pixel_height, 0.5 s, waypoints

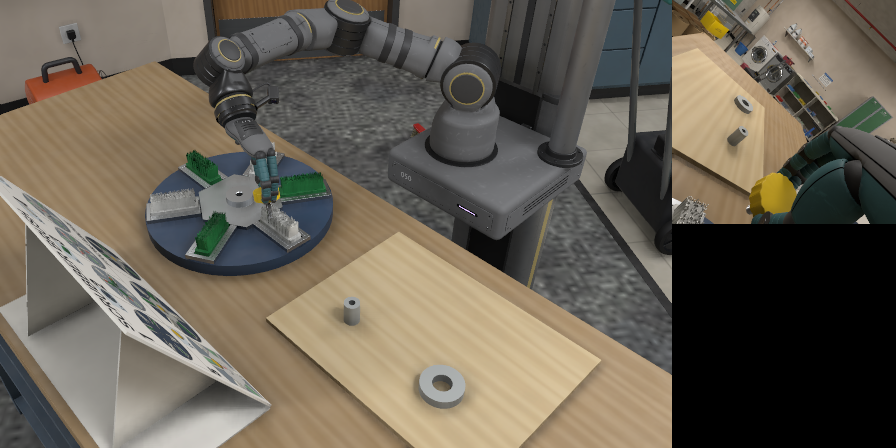R -107 596 806, 12 95 -28, 40 -31 -86, 32, tips 13 17 105, 14 61 105, 2 60 105. Base. Camera 726, 0 63 77, 100 0 0

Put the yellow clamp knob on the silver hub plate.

R236159120525462517485t501539483i502473490m502486495
